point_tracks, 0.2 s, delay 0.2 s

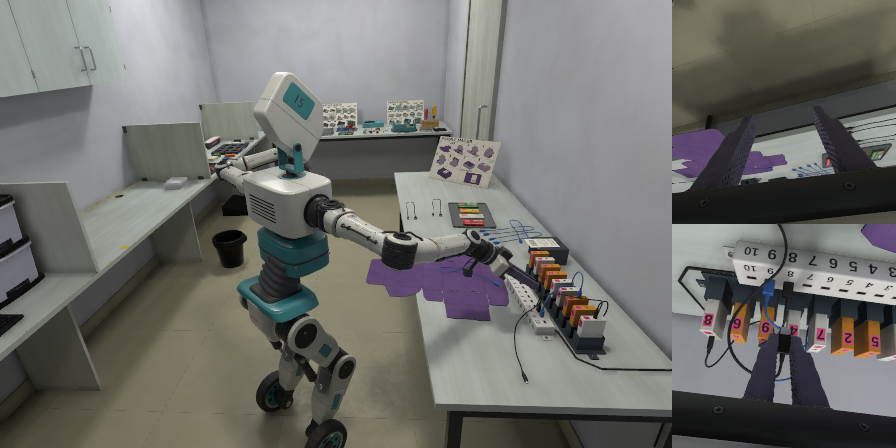R 625 188 1259, 84 52 15, 9 -42 90, 15. L -88 -155 1961, 60 77 19, 24 -41 88, 70. Base. Camera 860, -6 -91 -40
0: (501.7, 263.0, 1.241)
1: (533.0, 285.0, 1.244)
2: (529.1, 279.0, 1.275)
10: (302.3, 172.5, 1.938)
11: (319.9, 188.8, 2.001)
12: (314.7, 194.9, 1.921)
base: (0.000, 0.000, 0.000)

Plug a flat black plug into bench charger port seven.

0: (503.7, 270.7, 1.270)
1: (533.3, 290.9, 1.279)
2: (531.1, 287.5, 1.298)
10: (302.3, 172.5, 1.938)
11: (319.8, 188.8, 2.000)
12: (314.6, 194.9, 1.921)
